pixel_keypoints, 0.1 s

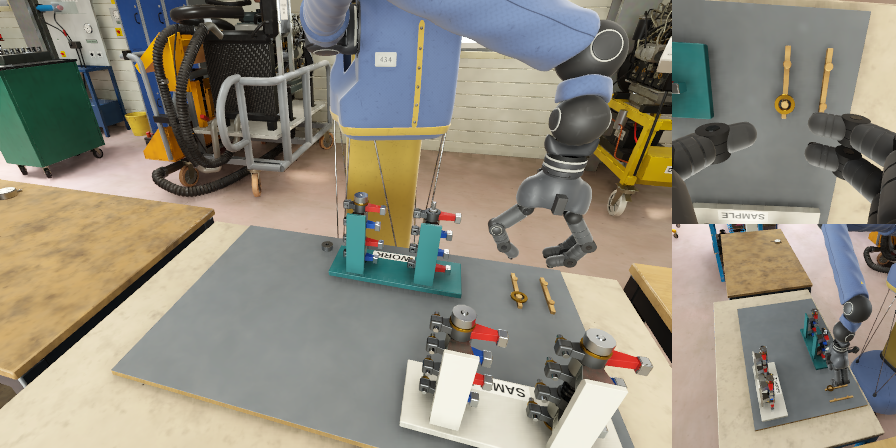R 377 65 673, 1 86 52, 96 13 -25, 44, tips 0 -36 161, 15 30 160, -15 30 160. Base. Camera 525, -1 -86 -51

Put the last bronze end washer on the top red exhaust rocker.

R707490527673564522705572525t500502501i500498500m500498500 B500500500
